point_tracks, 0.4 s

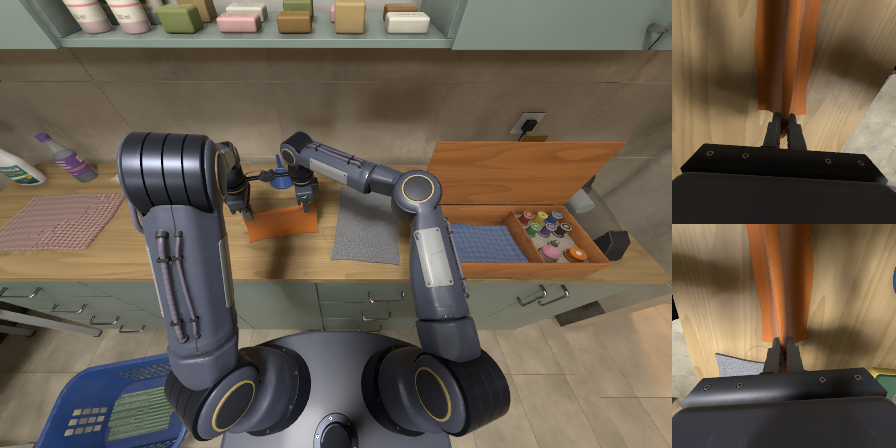R -99 -55 749, -1 61 80, -18 -78 60, 6. L -281 -28 729, 0 61 80, 18 78 -60, 9. Base. Head 0 53. Camera 652, 0 -60 -80
0: (301.3, 179.1, 0.653)
1: (305.8, 209.4, 0.741)
2: (305.0, 203.6, 0.757)
10: (235.4, 187.3, 0.633)
11: (248.4, 217.7, 0.720)
12: (248.8, 211.1, 0.737)
base: (0.000, 0.000, 0.000)
head: (0.001, 0.919)

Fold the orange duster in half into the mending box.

0: (305.6, 168.3, 0.613)
1: (309.9, 201.8, 0.700)
2: (308.9, 195.6, 0.716)
10: (235.5, 176.4, 0.593)
11: (249.0, 209.9, 0.680)
12: (249.5, 203.3, 0.697)
